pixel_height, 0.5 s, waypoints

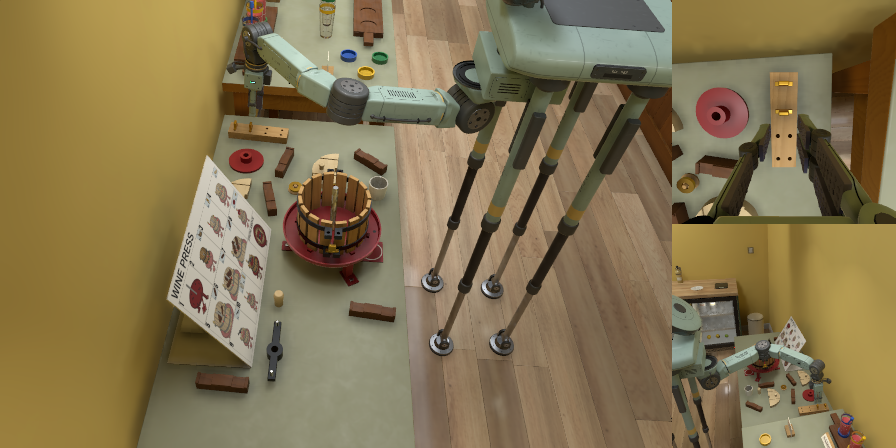R -188 1066 1428, -9 100 0, 10 0 100, 33. Base. Camera 1180, 5 74 67, 100 -6 0

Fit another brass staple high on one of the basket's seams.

R253109102501500499503 B500500500
